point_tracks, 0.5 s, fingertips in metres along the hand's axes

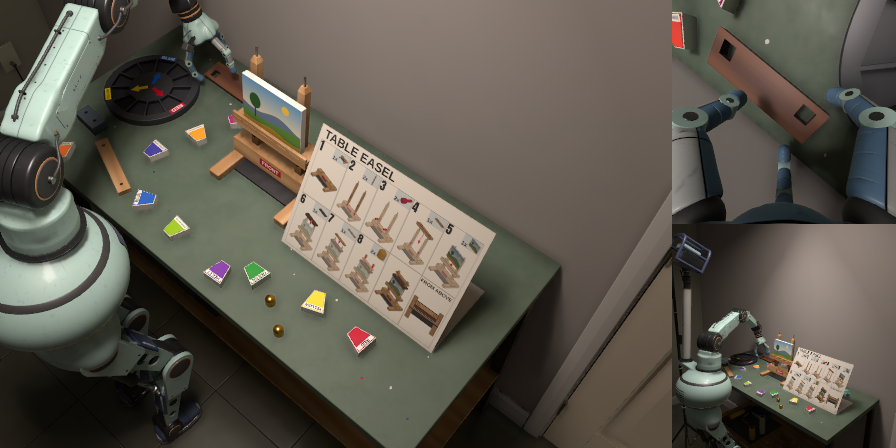R -308 -419 1844, 36 69 63, -69 -26 67, 96, tips 0 -54 147, 52 30 147, -46 27 146. Base. Camera 1304, 0 -58 -81
0: (197.2, 25.8, 1.768)
1: (232.0, 67.5, 1.805)
2: (206.6, 62.8, 1.883)
3 thumb: (0.000, -0.054, 0.147)
4 index: (0.052, 0.030, 0.147)
5 middle: (-0.046, 0.027, 0.146)
base: (0.000, 0.000, 0.000)

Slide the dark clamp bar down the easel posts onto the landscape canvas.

0: (194.9, 24.0, 1.736)
1: (233.8, 60.2, 1.803)
2: (198.4, 59.5, 1.854)
3 thumb: (0.000, -0.055, 0.147)
4 index: (0.049, 0.028, 0.147)
5 middle: (-0.048, 0.028, 0.147)
